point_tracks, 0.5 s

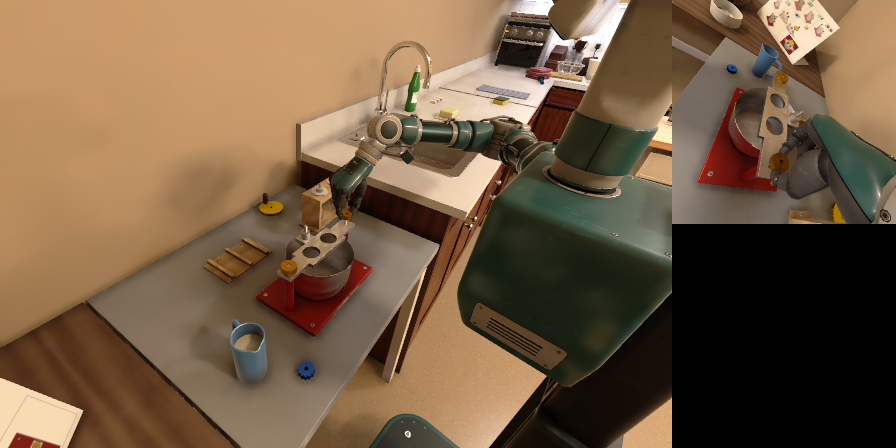R 28 -29 832, -8 81 58, -78 32 -54, 11, tips 15 29 124, 16 65 125, 7 44 63, -10 42 56, -22 42 51. Base. Camera 627, 7 -81 -58
0: (350.9, 169.1, 0.762)
1: (350.6, 209.9, 0.840)
2: (341.3, 213.5, 0.824)
3: (0.015, 0.029, 0.124)
4: (0.016, 0.065, 0.125)
5: (0.007, 0.044, 0.063)
6: (-0.010, 0.042, 0.056)
7: (-0.022, 0.042, 0.051)
base: (0.000, 0.000, 0.000)

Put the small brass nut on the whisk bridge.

0: (350.4, 174.0, 0.770)
1: (348.5, 214.6, 0.846)
2: (342.6, 217.0, 0.835)
3: (0.016, 0.042, 0.121)
4: (0.017, 0.052, 0.121)
7: (-0.021, 0.041, 0.052)
